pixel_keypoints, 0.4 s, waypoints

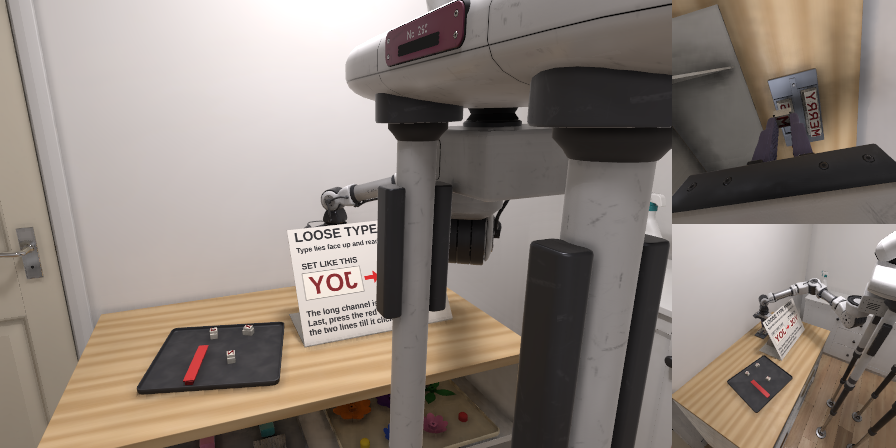R 2 142 1312, 3 97 25, -31 -23 92, 18. Base. Camera 1358, -3 -97 -25

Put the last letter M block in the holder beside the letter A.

R511517515513574522511571509 B500500500
